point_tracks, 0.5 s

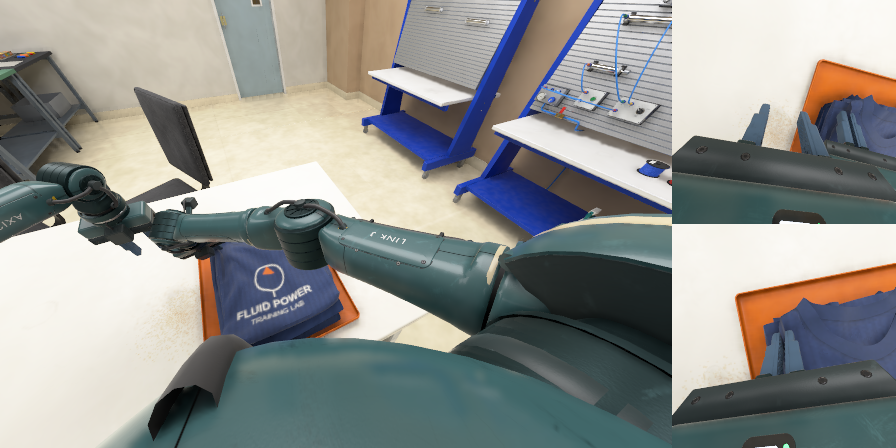R -340 65 635, -10 27 96, 89 -40 21, 5. L -459 55 548, -5 61 79, 90 -32 31, 39. Base. Camera 580, 0 -69 -72
0: (193.8, 237.3, 0.520)
1: (210.5, 247.9, 0.632)
2: (219.4, 244.1, 0.637)
10: (111.1, 214.1, 0.453)
11: (161.1, 241.2, 0.557)
12: (133.0, 249.7, 0.539)
base: (0.000, 0.000, 0.000)

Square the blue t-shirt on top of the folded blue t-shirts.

0: (193.8, 239.4, 0.522)
1: (207.8, 250.4, 0.633)
2: (222.0, 244.4, 0.641)
10: (102.4, 218.1, 0.442)
11: (155.0, 244.5, 0.547)
12: (126.2, 253.3, 0.529)
